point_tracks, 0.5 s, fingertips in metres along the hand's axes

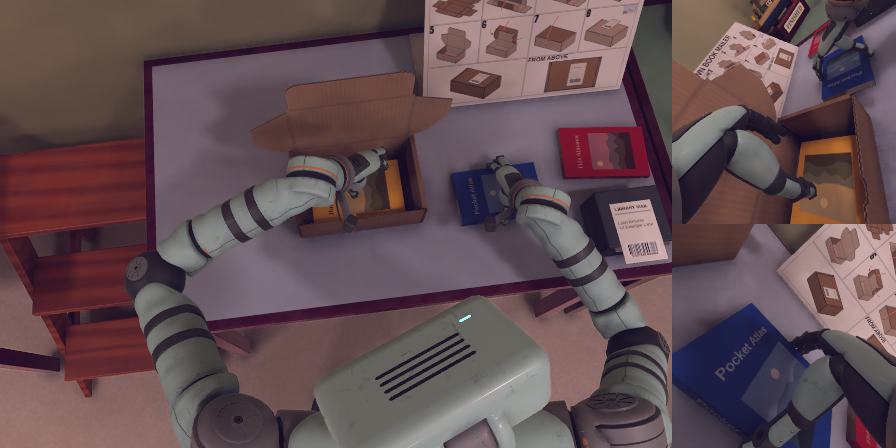R 322 -61 1138, 3 30 95, -12 -95 30, 81, tips 13 -21 97, 18 98 99, 4 98 101. L 58 -79 1028, 10 25 96, -70 71 -11, 62, tips 13 -5 106, 17 -80 107, 4 -78 105. Base. Camera 1084, -3 -31 -95
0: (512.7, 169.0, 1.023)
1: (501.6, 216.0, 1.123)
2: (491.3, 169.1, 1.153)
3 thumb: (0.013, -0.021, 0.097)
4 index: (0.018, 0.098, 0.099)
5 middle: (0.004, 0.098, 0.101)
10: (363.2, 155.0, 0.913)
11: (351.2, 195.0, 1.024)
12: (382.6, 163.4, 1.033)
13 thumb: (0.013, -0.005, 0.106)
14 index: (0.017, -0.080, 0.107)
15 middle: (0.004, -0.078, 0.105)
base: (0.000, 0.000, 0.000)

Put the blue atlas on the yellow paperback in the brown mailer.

0: (512.7, 168.6, 1.022)
1: (501.7, 215.9, 1.121)
2: (491.3, 169.0, 1.151)
3 thumb: (0.014, -0.021, 0.097)
4 index: (0.018, 0.098, 0.100)
5 middle: (0.004, 0.098, 0.102)
10: (382.2, 152.9, 0.916)
11: (366.8, 193.4, 1.028)
12: (402.0, 159.3, 1.036)
13 thumb: (0.012, 0.002, 0.105)
14 index: (0.018, -0.081, 0.106)
15 middle: (0.004, -0.081, 0.105)
